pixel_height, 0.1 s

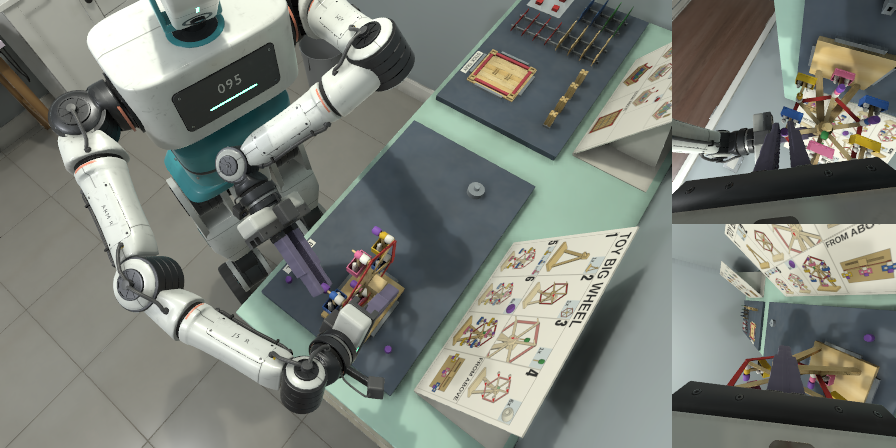R 60 786 263, 54 50 68, -31 87 -39, 0. L -66 744 266, 53 44 -72, 52 50 69, 14. Base. Camera 972, -4 89 46, 100 5 0

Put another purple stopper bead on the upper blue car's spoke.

R388292186 L321286228500500500486 B500500500
